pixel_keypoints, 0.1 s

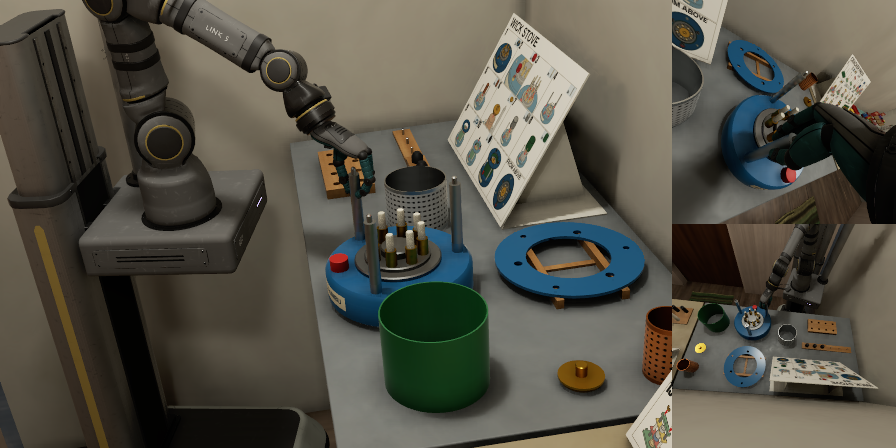R 31 -57 1364, 10 88 47, 80 20 -56, 10, tips 12 27 104, 20 49 105, 5 51 105. Base. Camera 734, -10 -88 -46

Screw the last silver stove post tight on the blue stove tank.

R511341500516442500521449500t502519493i498490496m500492496 B500500500
